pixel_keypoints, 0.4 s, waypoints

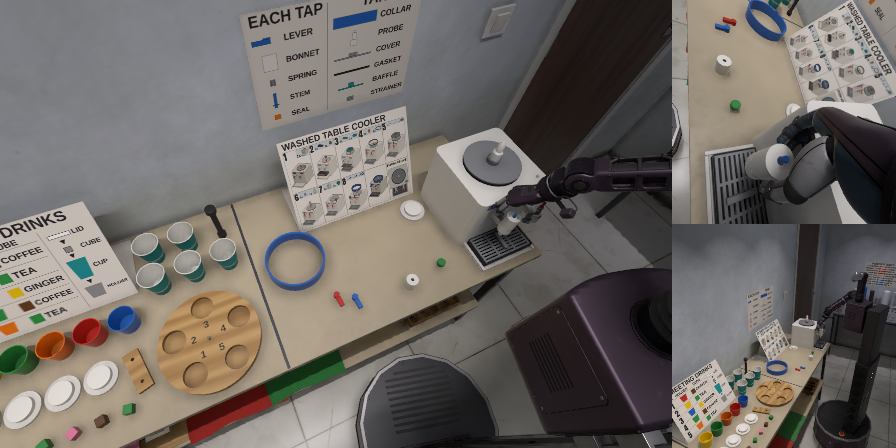R 477 -18 948, 15 58 80, -91 -24 34, 44, tips 13 11 104, 20 67 105, 5 68 105, -8 34 55, -18 33 50. Base. Camera 988, 2 -53 -85

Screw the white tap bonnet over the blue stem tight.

R690453489685483513666495486t500500500i500500500m500499500r500500500l500500500 B500500500
